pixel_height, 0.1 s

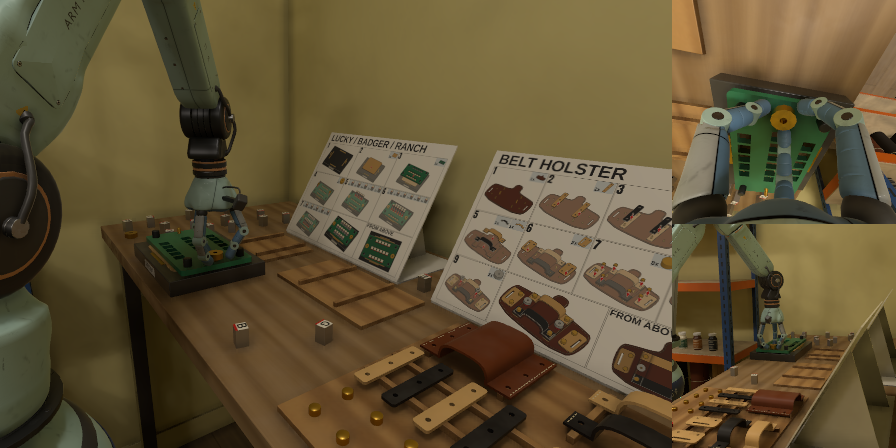R -224 278 757, 1 100 0, -95 1 -31, 36, tips 0 -26 146, 23 13 146, -23 13 146. Base. Camera 337, 1 27 96, 100 -3 0

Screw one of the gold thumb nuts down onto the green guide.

R214252060499442501499t500501500i500500500m500500500 B500500500
